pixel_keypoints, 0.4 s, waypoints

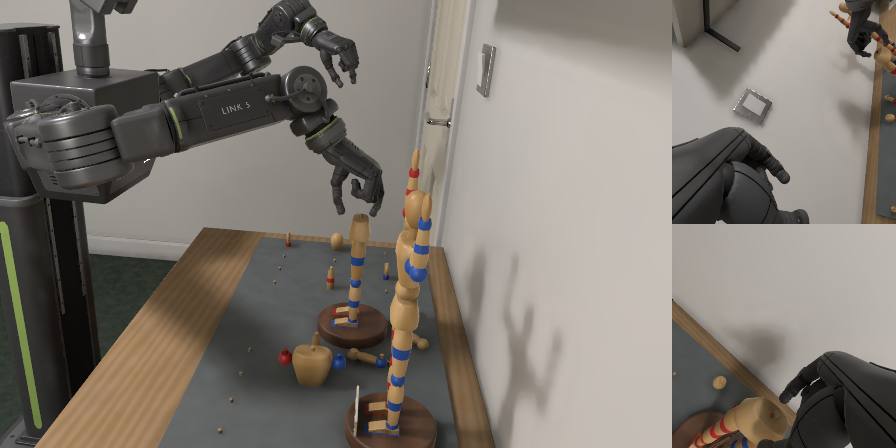R 34 -24 880, -5 93 37, 100 6 -3, 24, tips 12 14 104, 13 65 105, 6 36 58, -8 34 50, -18 34 46. L 22 -312 1216, 36 88 31, -65 1 76, 17, tips 13 -19 104, 12 -60 105, 6 -37 62, -8 -33 55, -18 -33 50. Base. Camera 538, 6 -92 -38

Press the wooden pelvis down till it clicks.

R514356495494466495524468498t500499500i500500500m500500503r500500503l500499502 L489205500502288502516282497t500499500i500500500m500500500l500500500 B500500500
